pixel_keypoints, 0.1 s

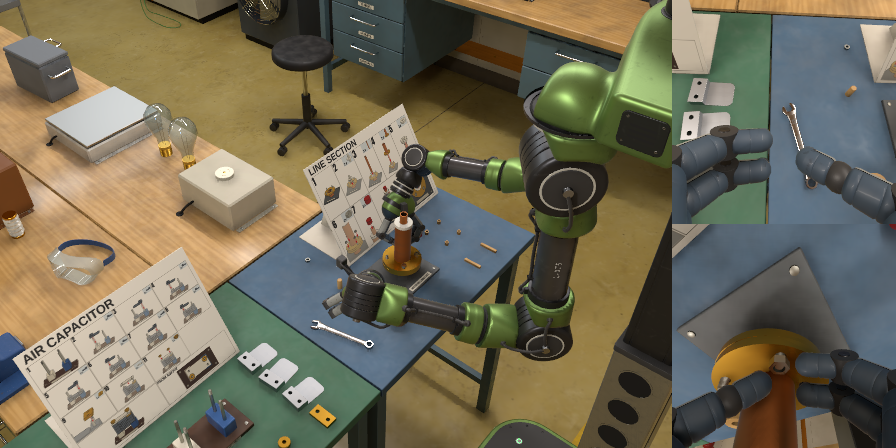R 179 58 1817, 13 92 36, 93 -24 28, 16, tips 0 -17 129, 12 16 131, -12 15 130. L 10 167 1502, -41 28 87, 73 -47 50, 16, tips 0 17 129, 12 -16 131, -12 -16 130. Base. Camera 2200, -4 -75 -66

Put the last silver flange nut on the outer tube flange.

R561454501558520500572514502t500500500i500501501m500500500 L527595500508605499499616501t500500500i500500500m500501500 B500500500
